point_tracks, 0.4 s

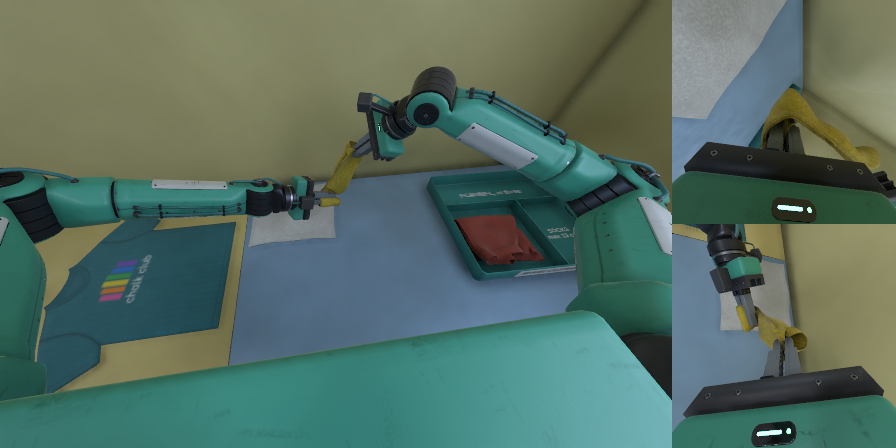R 53 -181 556, -52 15 84, -15 -99 9, 4. L -15 -77 658, 84 -7 54, 18 -90 -41, 4. Base. Head -8 52. Camera 586, 0 -61 -79
0: (391.8, 124.9, 0.454)
1: (357.3, 154.8, 0.554)
2: (355.8, 145.5, 0.557)
10: (291.4, 197.2, 0.594)
11: (330.7, 192.8, 0.653)
12: (329.3, 200.5, 0.663)
base: (0.000, 0.000, 0.000)
head: (-0.138, 0.907)

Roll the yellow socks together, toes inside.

0: (389.4, 129.9, 0.461)
1: (355.5, 157.8, 0.562)
2: (354.3, 150.2, 0.563)
10: (291.3, 197.0, 0.594)
11: (329.6, 193.2, 0.658)
12: (330.2, 200.1, 0.659)
